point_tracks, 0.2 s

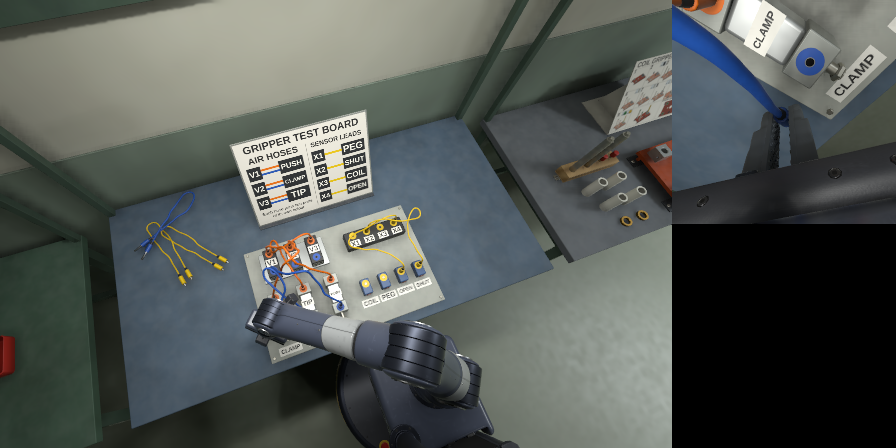R -196 311 947, -22 45 86, 91 42 2, 12. Base. Camera 1086, 3 -39 -92
0: (268.2, 324.4, 0.843)
1: (261.0, 330.0, 0.946)
2: (271.3, 334.7, 0.947)
base: (0.000, 0.000, 0.000)

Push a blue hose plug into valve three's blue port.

0: (274.5, 321.8, 0.799)
1: (269.1, 329.4, 0.903)
2: (276.3, 331.7, 0.904)
